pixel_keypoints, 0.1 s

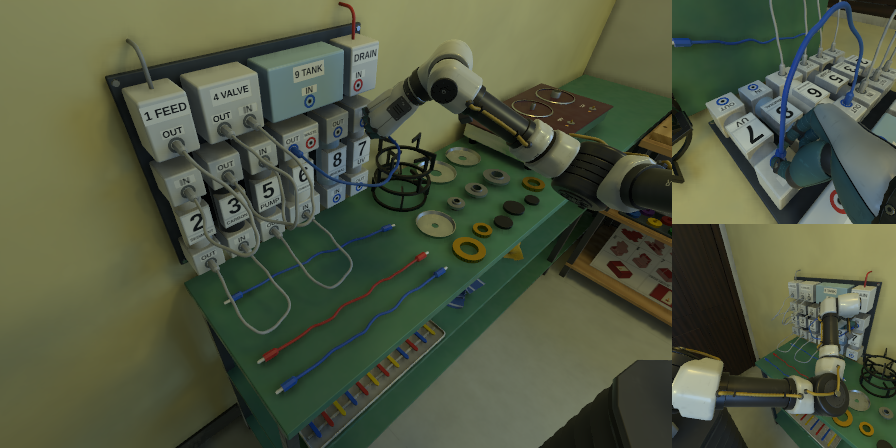R 85 -228 842, -33 -16 93, -65 76 -10, 1, tips 16 37 123, 16 61 125, 7 45 63, -10 43 56, -22 42 51. Base. Camera 1481, 1 -74 -67

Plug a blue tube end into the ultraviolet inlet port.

R560340506537345504533352505t502526488i504473488m500500500r500500500l500500500 B500500500
